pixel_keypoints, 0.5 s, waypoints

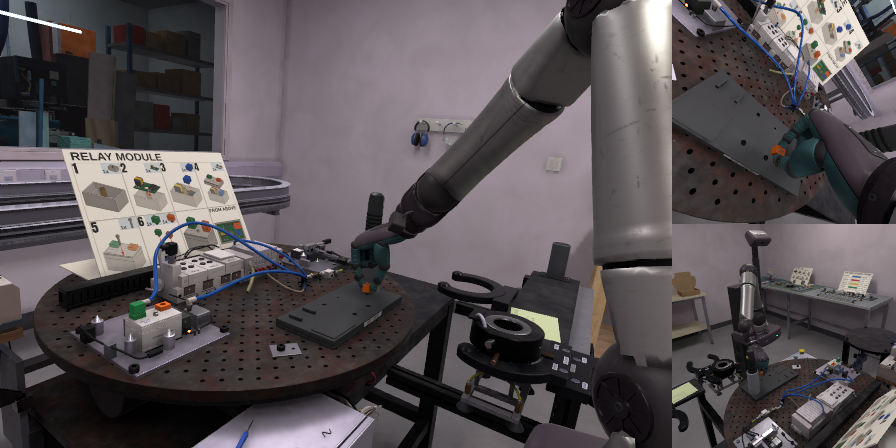R 63 115 794, -4 94 34, -83 -22 51, 2, tips 15 35 124, 16 59 126, 7 44 64, -10 42 57, -22 42 52. Base. Camera 1237, 9 -97 -21

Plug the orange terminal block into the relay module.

R487465428490559433482555430t501510497i501491497m500500500r500500500l500500500 B500500500
